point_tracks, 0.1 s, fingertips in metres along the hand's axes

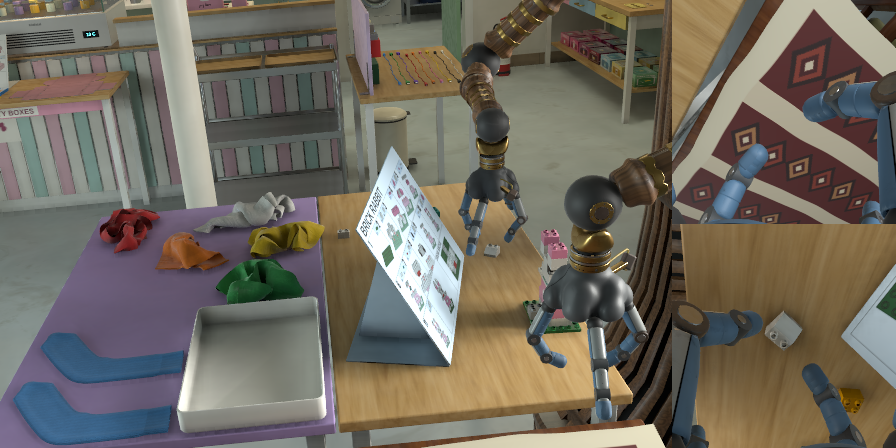R 392 23 1951, 8 91 40, -86 -14 49, 61, tips 0 -41 179, 146 0 158, 0 40 179, -146 0 158. L 401 225 1259, 8 91 41, 99 -4 -12, 53, tips 0 36 166, 146 0 158, 0 -36 166, -146 0 158. Base. Camera 909, -8 -91 -41
0: (491.1, 187.8, 1.903)
1: (506.8, 234.6, 1.931)
2: (475.8, 229.9, 1.972)
3 thumb: (0.000, -0.041, 0.179)
4 index: (0.146, 0.000, 0.158)
5 middle: (0.000, 0.040, 0.179)
6 ring: (-0.146, 0.000, 0.158)
10: (586.5, 297.8, 1.210)
11: (605.9, 361.9, 1.255)
12: (559.7, 362.5, 1.263)
13 thumb: (0.000, 0.036, 0.166)
14 index: (0.146, 0.000, 0.158)
15 middle: (0.000, -0.036, 0.166)
16 ring: (-0.146, 0.000, 0.158)
base: (0.000, 0.000, 0.000)

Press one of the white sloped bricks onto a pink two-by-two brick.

0: (491.2, 189.3, 1.906)
1: (506.5, 236.2, 1.935)
2: (475.6, 231.0, 1.976)
3 thumb: (0.000, -0.040, 0.179)
5 middle: (0.000, 0.041, 0.179)
6 ring: (-0.145, 0.000, 0.157)
10: (586.4, 298.1, 1.210)
11: (605.8, 362.2, 1.255)
12: (559.6, 362.8, 1.263)
